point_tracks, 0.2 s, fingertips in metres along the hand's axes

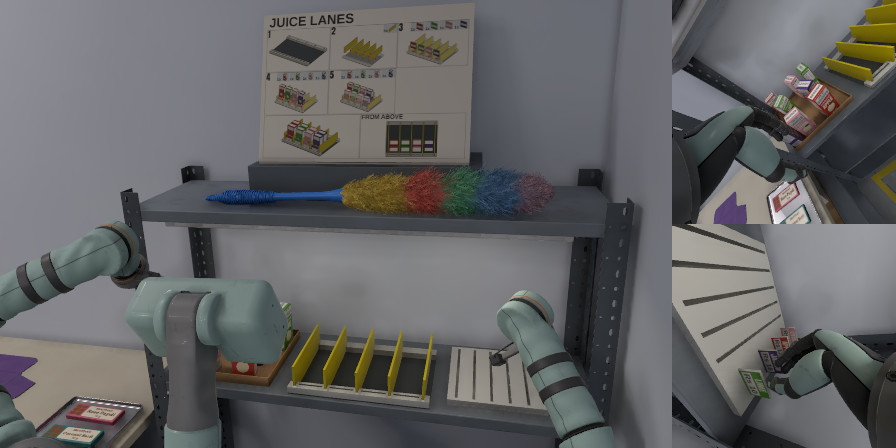R 409 282 1053, 51 84 19, 14 -30 94, 16, tips 13 25 104, 18 54 105, 4 53 105. L -330 180 1045, 4 96 28, -24 29 -93, 48, tips 12 -9 104, 17 -70 105, 4 -70 105. Base. Camera 648, -4 -96 -29
0: (521.4, 320.1, 1.030)
1: (551.7, 376.0, 1.036)
2: (547.4, 365.6, 1.070)
3 thumb: (0.013, 0.025, 0.104)
4 index: (0.018, 0.054, 0.105)
5 middle: (0.004, 0.053, 0.105)
10: (152.2, 258.6, 1.011)
11: (150.8, 326.4, 1.013)
12: (169.9, 310.5, 1.076)
13 thumb: (0.012, -0.009, 0.104)
14 index: (0.017, -0.070, 0.105)
15 middle: (0.004, -0.070, 0.105)
base: (0.000, 0.000, 0.000)

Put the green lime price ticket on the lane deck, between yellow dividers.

0: (529.6, 321.3, 1.025)
1: (559.4, 379.4, 1.026)
2: (556.6, 369.0, 1.059)
4 index: (0.018, 0.053, 0.106)
5 middle: (0.004, 0.054, 0.105)
10: (152.2, 258.7, 1.010)
11: (150.7, 326.5, 1.013)
12: (169.8, 310.5, 1.076)
